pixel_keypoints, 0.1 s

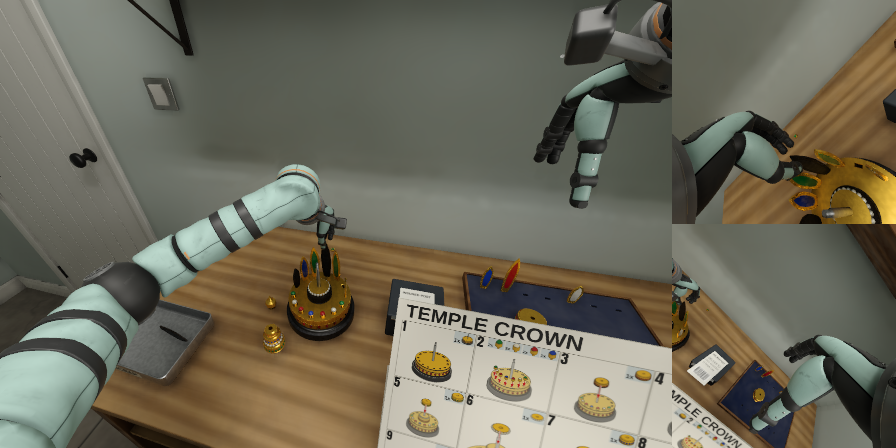R 231 -52 296, 2 81 59, 26 -57 78, 81, tips 13 -10 103, 18 89 104, 3 90 105. L -24 36 656, 3 81 59, -26 57 -78, 20, tips 13 -23 105, 20 -56 105, 5 -56 106. Base. Head 15 31. Camera 599, -2 -81 -59

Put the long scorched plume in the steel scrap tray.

R788214500 L487472530487543532491530523t499500500i500499500m500500500 B500500500
